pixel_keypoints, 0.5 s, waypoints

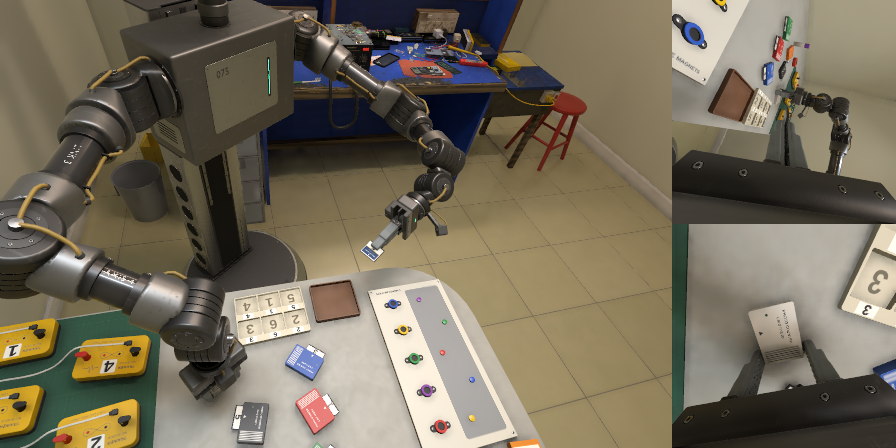R -232 324 745, -9 67 74, 69 -49 53, 55. L 95 49 840, -69 67 -28, -14 -50 -86, 2. Camera 801, 9 -67 -74

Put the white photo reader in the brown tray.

R375693475373745484397714472 L573479500540528504540533497
